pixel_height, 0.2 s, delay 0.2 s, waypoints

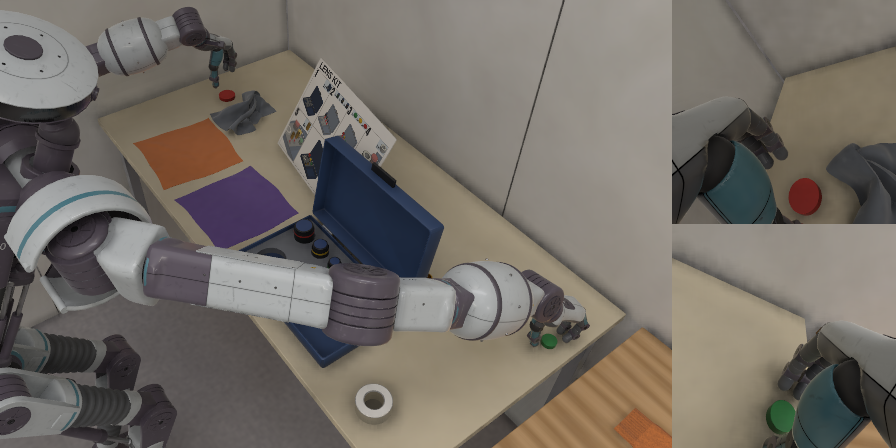R 515 1239 854, -1 100 0, 94 1 33, 55, tips 21 20 153, 30 96 155, 6 95 154. L -344 1155 1787, 0 100 0, -34 0 -94, 76, tips 21 -10 153, 30 -106 155, 6 -106 154. Base. Camera 1263, 1 72 70, 100 -2 0

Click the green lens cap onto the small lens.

R549336020500499500499t500500500i500500500m500499500 L222073108500500500501t500500500i500500500m500500500
